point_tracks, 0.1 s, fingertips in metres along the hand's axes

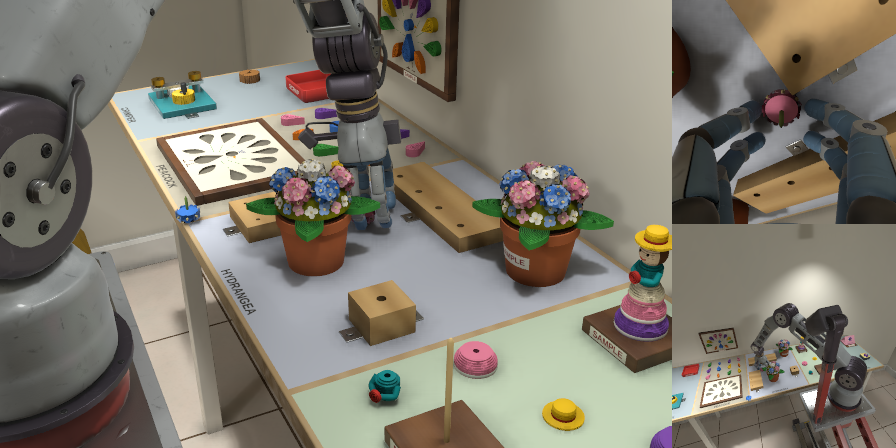R 57 -21 1200, 17 87 46, 15 -48 86, 41, tips 18 -29 147, 18 28 147, -18 28 147, -18 -28 147. Base. Camera 585, -4 -87 -48
0: (361.2, 133.5, 1.145)
1: (371.7, 218.8, 1.174)
2: (376.1, 199.5, 1.226)
3 thumb: (0.018, -0.029, 0.147)
4 index: (0.018, 0.028, 0.147)
5 middle: (-0.018, 0.028, 0.147)
6 ring: (-0.018, -0.028, 0.147)
base: (0.000, 0.000, 0.000)

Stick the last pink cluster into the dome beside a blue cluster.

0: (361.2, 133.4, 1.145)
1: (371.9, 217.4, 1.177)
2: (375.8, 200.6, 1.223)
3 thumb: (0.018, -0.024, 0.147)
4 index: (0.018, 0.023, 0.147)
5 middle: (-0.018, 0.024, 0.147)
6 ring: (-0.018, -0.024, 0.147)
